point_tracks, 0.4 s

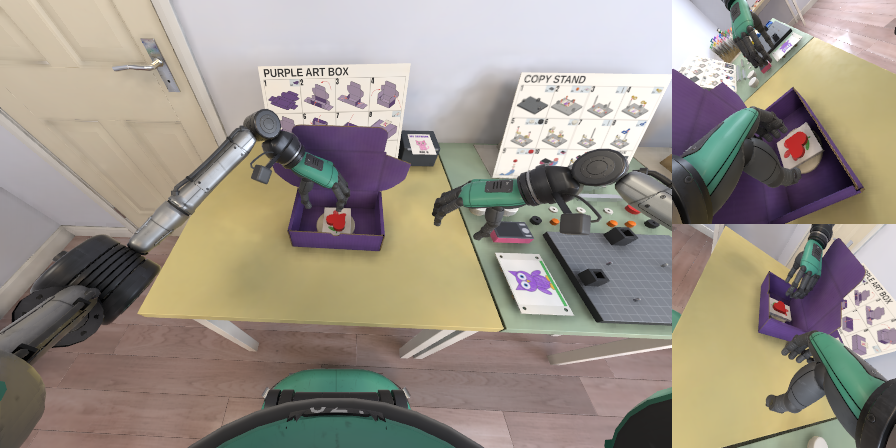R 265 7 498, -4 59 80, -88 -39 25, 70, tips 15 5 124, 21 88 125, 4 90 125, -12 90 122, -27 93 108. L -30 -47 563, 2 59 80, -100 -4 5, 60, tips 15 -9 125, 21 -84 126, 4 -84 126, -12 -84 122, -27 -86 110. Base. Head 0 45. Camera 1283, 0 -61 -79
0: (489.2, 186.3, 0.401)
1: (478.7, 234.6, 0.486)
2: (436.7, 218.2, 0.509)
3: (0.015, 0.005, 0.124)
4: (0.021, 0.088, 0.125)
5: (0.004, 0.090, 0.125)
6: (-0.012, 0.090, 0.122)
7: (-0.027, 0.093, 0.108)
10: (319.2, 165.0, 0.466)
11: (306.6, 203.3, 0.565)
12: (339.0, 204.6, 0.561)
13: (0.015, -0.009, 0.125)
14: (0.021, -0.084, 0.126)
15: (0.004, -0.084, 0.126)
16: (-0.012, -0.084, 0.122)
17: (-0.027, -0.086, 0.110)
base: (0.000, 0.000, 0.000)
head: (0.001, 0.785)

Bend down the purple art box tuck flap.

0: (506.1, 122.2, 0.352)
1: (477.0, 186.1, 0.442)
2: (452.0, 170.6, 0.461)
3: (0.015, 0.022, 0.124)
4: (0.021, 0.069, 0.125)
5: (0.004, 0.070, 0.125)
6: (-0.012, 0.071, 0.122)
7: (-0.027, 0.075, 0.109)
10: (282.7, 167.8, 0.474)
11: (280.7, 205.2, 0.572)
12: (303.4, 207.6, 0.567)
13: (0.015, -0.019, 0.125)
14: (0.021, -0.072, 0.126)
15: (0.004, -0.073, 0.126)
16: (-0.012, -0.073, 0.122)
17: (-0.027, -0.075, 0.109)
